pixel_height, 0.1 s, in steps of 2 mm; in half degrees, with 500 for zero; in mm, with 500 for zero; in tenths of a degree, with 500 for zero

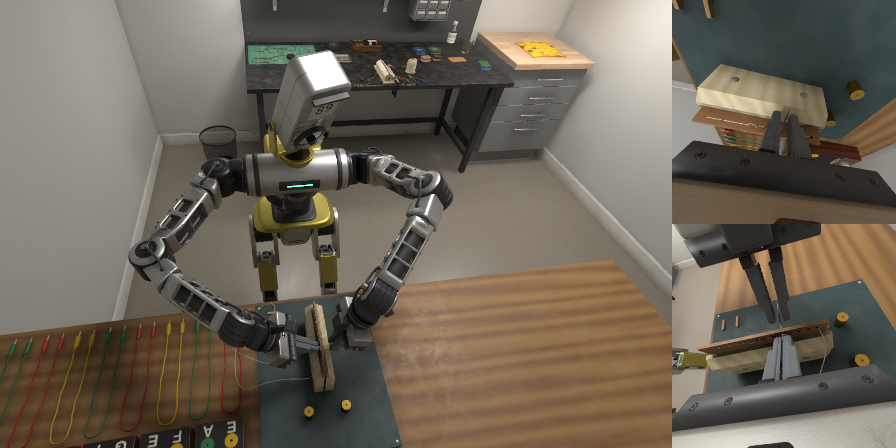R -1 851 401, 76 64 14, 18 0 -98, 1. L 52 849 412, -40 91 -7, 18 0 -98, 11. Base. Camera 1808, 5 72 69, 100 -7 0

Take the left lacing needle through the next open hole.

R311346478500500500499 L330343480504500474500 B500500500
